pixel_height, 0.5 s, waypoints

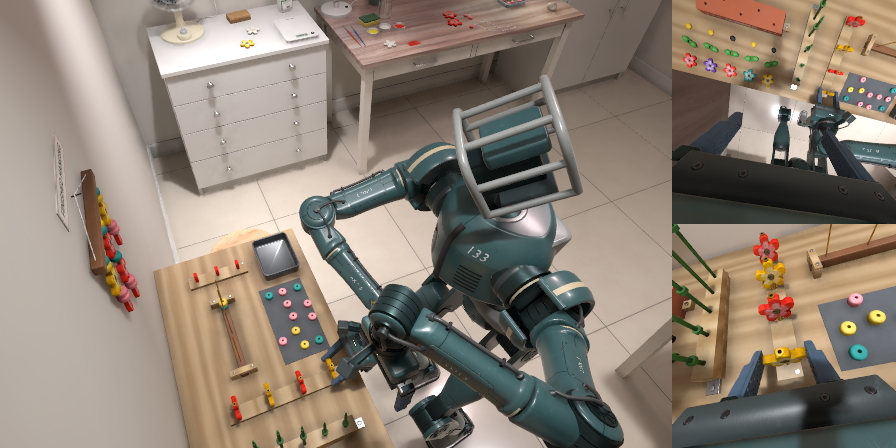R -6 1117 488, -65 71 -28, -39 1 92, 55. L 86 797 341, 0 100 0, -41 0 91, 110. Base. Camera 1165, 0 76 65, 100 0 0

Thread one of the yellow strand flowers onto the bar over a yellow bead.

R330359095500500500490 L383372369500500500500 B500500500
